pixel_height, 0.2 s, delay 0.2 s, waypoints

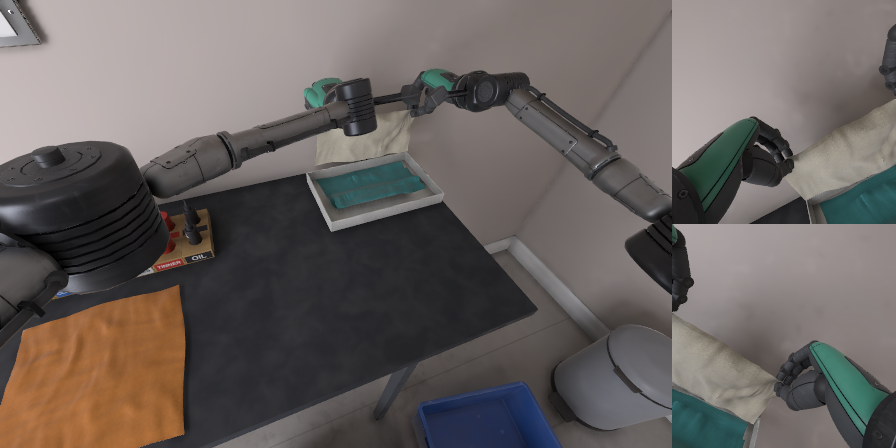R 184 330 657, -23 88 43, -29 -48 83, 0, tips 17 42 123, 21 56 123, 4 57 125, -10 42 60, -22 40 55. L -3 321 589, -9 88 47, 30 48 -82, 0, tips 17 -41 123, 22 -55 123, 5 -53 123, -10 -40 66, -21 -39 60. Base. Head -9 41. Camera 512, 1 74 68, 100 -2 0

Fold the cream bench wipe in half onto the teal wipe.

R408123142497500499500t500513495i500490495m500500500r500500500l500500500 L329131155502500500500t502487495i498510495m500505497r500500500l500500500 B500500500 E499500
